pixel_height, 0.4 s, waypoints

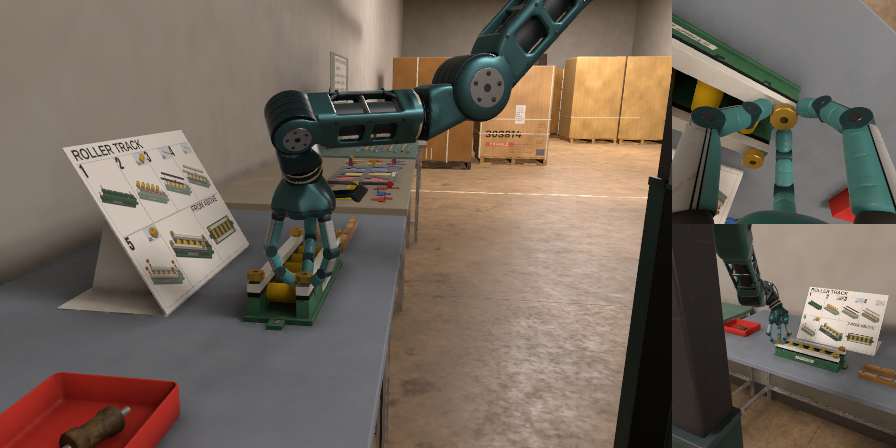R -48 270 803, 0 100 0, -15 0 -99, 29, tips 0 -23 152, 20 11 152, -20 11 152. Base. Camera 349, 0 23 97, 100 0 0

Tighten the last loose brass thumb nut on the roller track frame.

R303272079500503500477t500518493i478487488m523487488 B500500500
